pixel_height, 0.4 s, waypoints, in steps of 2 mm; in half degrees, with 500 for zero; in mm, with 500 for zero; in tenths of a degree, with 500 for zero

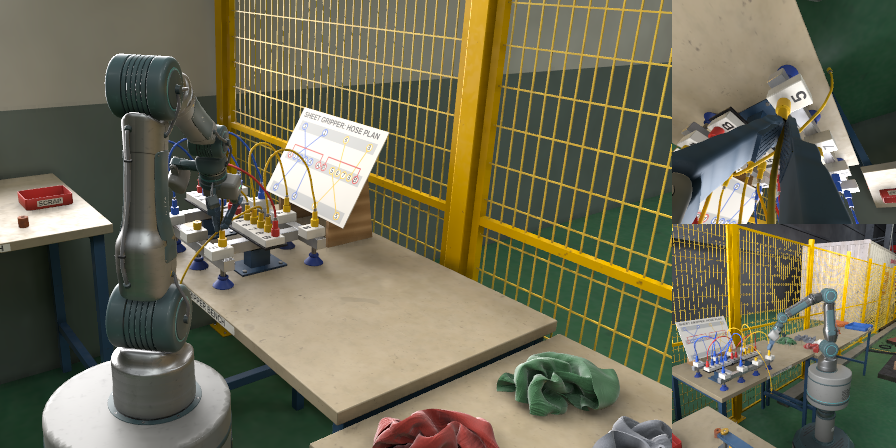R -261 580 1557, 3 93 36, -98 -4 18, 4. Base. Camera 1599, 1 34 94, 100 -4 0

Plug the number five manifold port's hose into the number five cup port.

R220224509499500500516 B500500500
